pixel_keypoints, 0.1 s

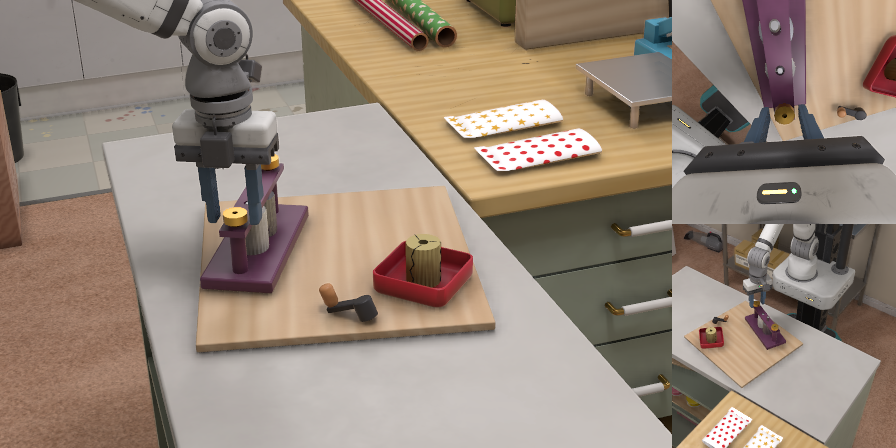R -120 -15 1321, 6 88 47, 98 4 -21, 41. Camera 708, -4 -88 -47

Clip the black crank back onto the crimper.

R388325495375467492422465499
